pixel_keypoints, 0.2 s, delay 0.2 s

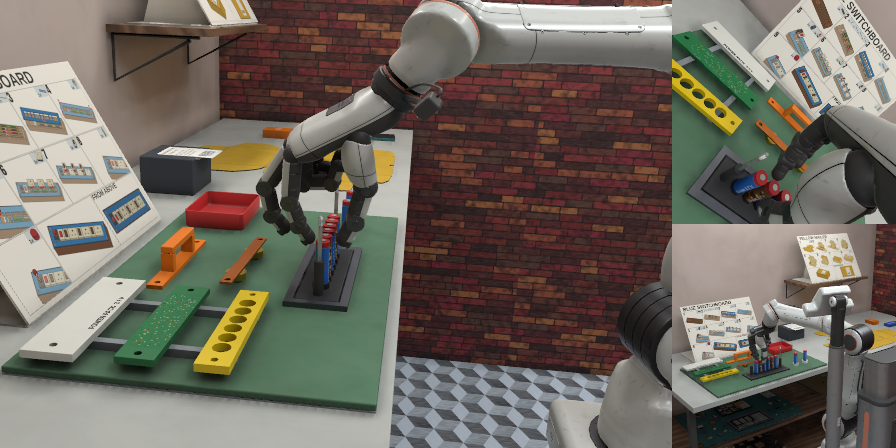R -13 6 900, -2 89 46, -99 -7 10, 45, tips 30 42 177, 30 90 178, 6 127 179, -14 57 94, -30 56 84. Base. Camera 368, 4 -95 -30

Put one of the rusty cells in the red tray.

R490381501510510501468505500t500507500i500497500m500500500r500500500l500500500
